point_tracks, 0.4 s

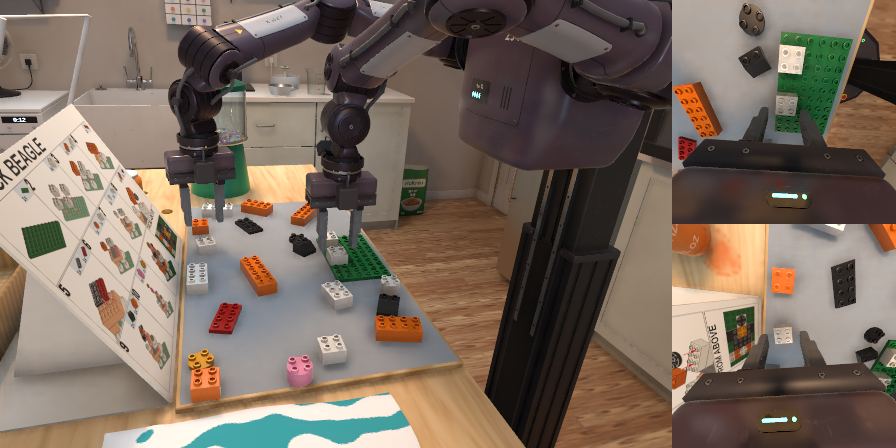R -240 -14 829, -5 91 40, 89 -14 43, 44. L 3 30 796, -5 91 41, 96 -6 26, 44. Base. Camera 410, 5 -91 -41
0: (198.4, 151.0, 0.781)
1: (184.6, 217.9, 0.815)
2: (220.7, 213.2, 0.843)
10: (340.7, 174.7, 0.747)
11: (354.5, 239.1, 0.804)
12: (318.9, 241.8, 0.787)
base: (0.000, 0.000, 0.000)

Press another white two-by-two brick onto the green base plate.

0: (199.2, 163.4, 0.775)
1: (185.3, 230.3, 0.810)
2: (221.6, 225.1, 0.837)
10: (340.2, 186.0, 0.633)
11: (356.4, 260.1, 0.690)
12: (314.9, 263.9, 0.673)
